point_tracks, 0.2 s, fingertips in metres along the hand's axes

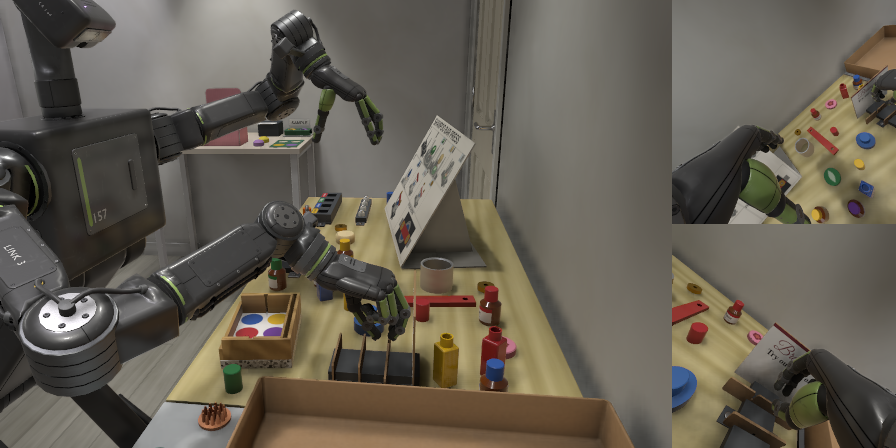R 72 160 779, 28 92 27, 95 -22 -23, 10, tips 15 34 124, 24 60 125, 6 60 126, -10 40 66, -21 39 60. L 18 -168 1004, 3 94 33, -96 -6 26, 96, tips 15 12 123, 21 -106 124, 4 -106 125, -13 -107 122, -28 -104 102. Base. Camera 1306, -3 -94 -33
0: (361.3, 257.0, 0.746)
1: (372.8, 330.6, 0.782)
2: (392.2, 327.2, 0.775)
3 thumb: (0.015, 0.034, 0.124)
4 index: (0.024, 0.060, 0.125)
5 middle: (0.006, 0.060, 0.126)
6 ring: (-0.010, 0.040, 0.066)
7 little: (-0.021, 0.039, 0.060)
10: (343.0, 72.5, 0.965)
11: (316.0, 136.1, 1.019)
12: (373.7, 137.3, 0.989)
13 thumb: (0.015, 0.012, 0.123)
14 index: (0.021, -0.106, 0.124)
15 middle: (0.004, -0.106, 0.125)
16 ring: (-0.013, -0.107, 0.122)
17 little: (-0.028, -0.104, 0.102)
base: (0.000, 0.000, 0.000)

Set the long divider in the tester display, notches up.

0: (361.6, 257.8, 0.746)
1: (373.0, 331.5, 0.782)
2: (392.5, 328.0, 0.775)
3 thumb: (0.015, 0.034, 0.125)
10: (342.9, 72.5, 0.964)
11: (315.9, 136.1, 1.019)
12: (373.7, 137.3, 0.989)
